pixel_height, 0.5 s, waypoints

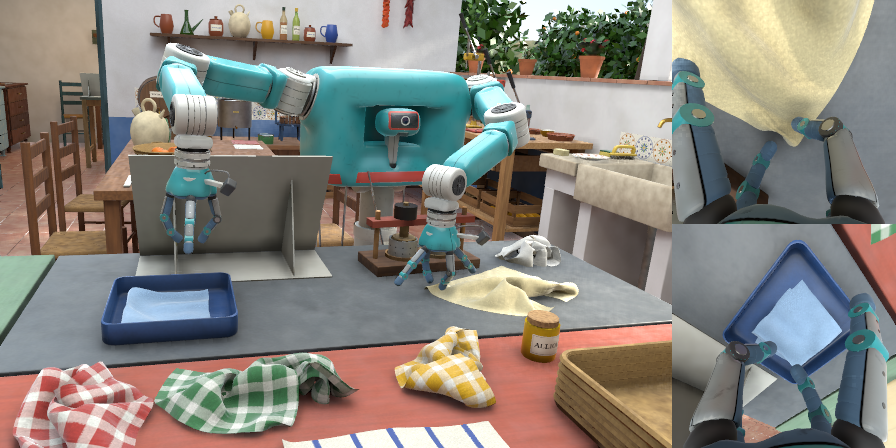R -248 302 984, -5 100 0, -98 -5 -20, 26, tips 0 -20 123, 86 0 117, 0 20 123, -84 0 117. L 232 430 1147, 1 100 0, 45 -1 -89, 27, tips 0 20 123, 96 0 108, 0 -20 123, -97 0 108. Base. Camera 452, 1 26 96, 100 -4 0

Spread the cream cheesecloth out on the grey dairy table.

R271229155499549496501t500500501i511500491m500500500r488500491 L454255071500494500499t500501500i500500500m500500500r501500500 B500500500
